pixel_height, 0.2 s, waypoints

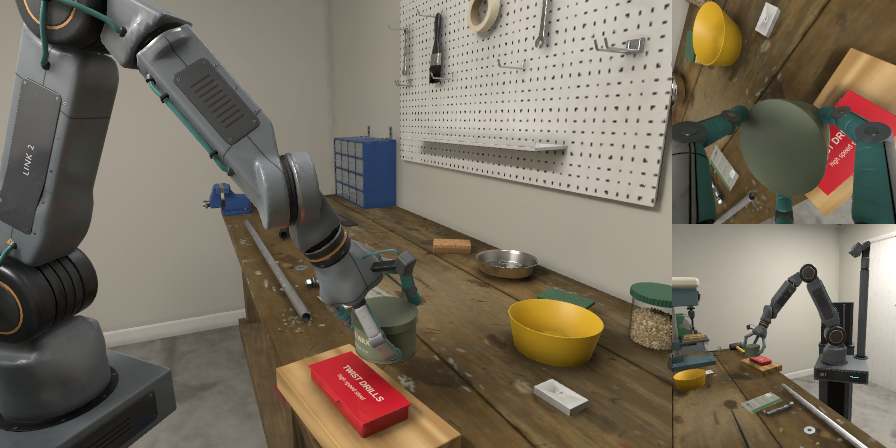R 63 292 560, 49 83 26, -73 56 -39, 87, tips 0 -53 146, 43 25 146, -46 27 146. Camera 421, -1 25 97, 100 4 0

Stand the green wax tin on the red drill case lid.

R363339124500502501485t500524496i468483491m534482491
